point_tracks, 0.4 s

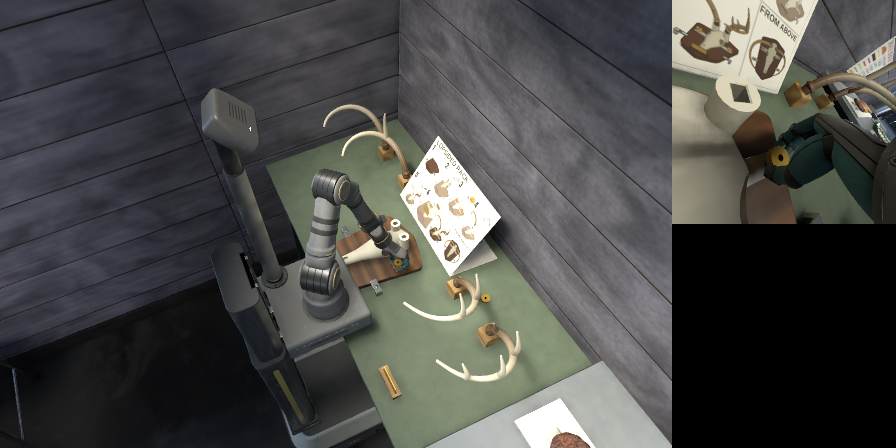R 222 138 1655, 9 61 79, 84 38 -39, 22, tips 14 21 104, 20 55 105, 5 56 105. Base. Camera 1460, -9 -61 -79
0: (398.1, 242.3, 1.561)
1: (392.2, 259.3, 1.663)
2: (402.9, 264.2, 1.647)
3: (0.014, 0.021, 0.104)
4: (0.020, 0.055, 0.105)
5: (0.005, 0.056, 0.105)
base: (0.000, 0.000, 0.000)

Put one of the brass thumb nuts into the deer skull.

0: (398.1, 244.2, 1.569)
1: (394.1, 261.8, 1.669)
2: (401.1, 265.0, 1.658)
3: (0.015, 0.036, 0.100)
4: (0.019, 0.048, 0.104)
5: (0.005, 0.049, 0.103)
